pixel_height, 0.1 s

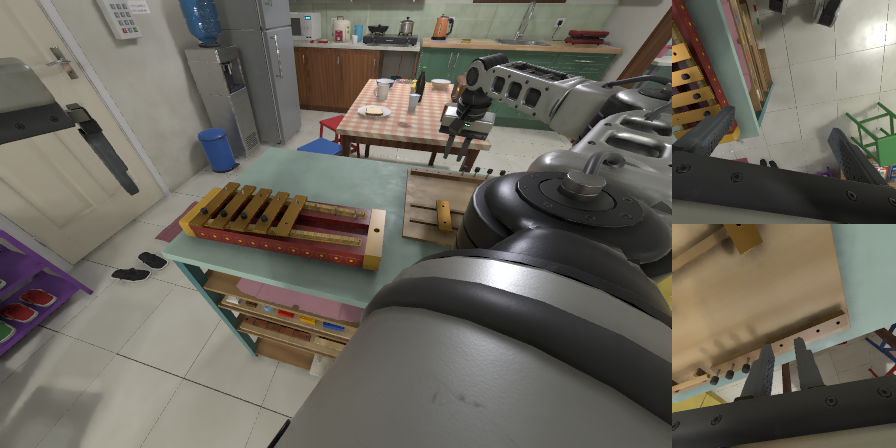R 335 312 600, 9 98 17, -89 0 46, 25. L -287 154 180, 0 100 0, -63 0 -77, 110. Base. Head -51 44. Camera 429, 0 70 71, 100 0 0

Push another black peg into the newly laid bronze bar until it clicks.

R465151114504503497500 L059208275 B500500500
